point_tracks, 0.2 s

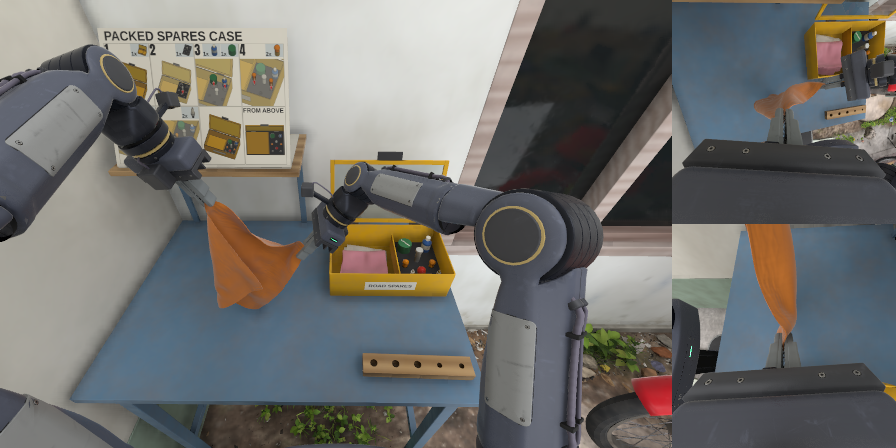R -78 67 658, -62 66 43, -13 -63 77, 2. L -237 -46 519, 25 55 80, 95 0 -30, 2. Base. Head 0 41. Camera 696, 0 -75 -66
0: (333.3, 217.4, 0.606)
1: (301.7, 255.2, 0.649)
2: (301.3, 248.5, 0.666)
10: (155.6, 147.9, 0.423)
11: (210.3, 197.4, 0.515)
12: (200.5, 197.8, 0.522)
base: (0.000, 0.000, 0.000)
head: (0.001, 0.722)

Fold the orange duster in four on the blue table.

0: (331.1, 210.3, 0.599)
1: (302.7, 249.8, 0.649)
2: (302.5, 243.8, 0.664)
10: (148.1, 149.0, 0.435)
11: (205.3, 197.6, 0.524)
12: (195.6, 196.8, 0.535)
